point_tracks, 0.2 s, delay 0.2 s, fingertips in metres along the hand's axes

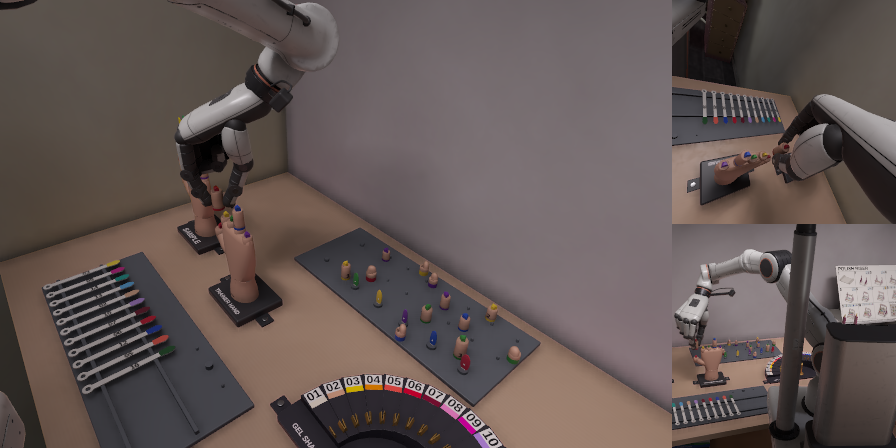R -200 -47 742, -7 83 55, -100 -8 -2, 4, tips 21 48 176, 22 84 178, 10 64 90, -14 60 79, -31 59 73. Base. Camera 548, 2 -84 -54
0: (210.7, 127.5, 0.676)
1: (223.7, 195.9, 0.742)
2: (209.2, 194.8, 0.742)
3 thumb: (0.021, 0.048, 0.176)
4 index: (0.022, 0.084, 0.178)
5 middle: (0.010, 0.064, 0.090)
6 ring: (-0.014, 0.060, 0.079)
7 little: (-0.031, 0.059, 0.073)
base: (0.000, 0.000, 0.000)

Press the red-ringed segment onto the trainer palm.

0: (212.3, 136.0, 0.685)
1: (223.2, 203.3, 0.749)
2: (211.4, 202.3, 0.749)
3 thumb: (0.022, 0.061, 0.172)
4 index: (0.024, 0.071, 0.174)
5 middle: (0.010, 0.063, 0.090)
6 ring: (-0.015, 0.060, 0.079)
7 little: (-0.030, 0.059, 0.073)
